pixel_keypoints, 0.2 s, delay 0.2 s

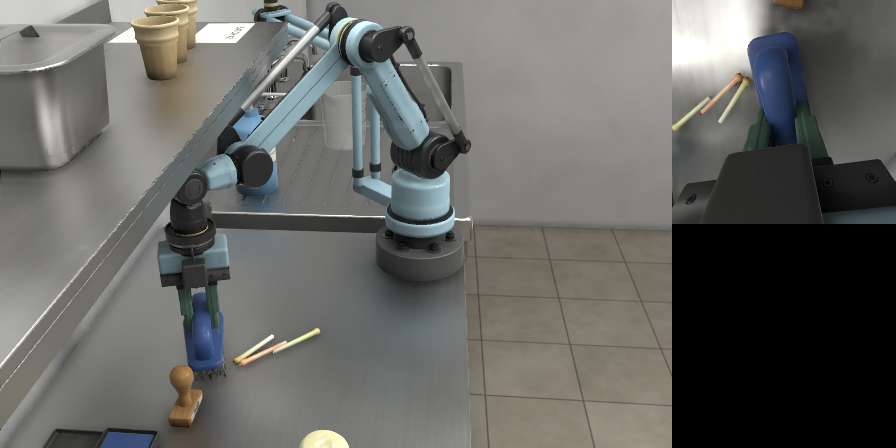R -196 138 1143, 3 89 45, -98 11 -14, 25. Camera 699, -3 -89 -45

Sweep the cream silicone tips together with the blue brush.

R387527510400632510387637509
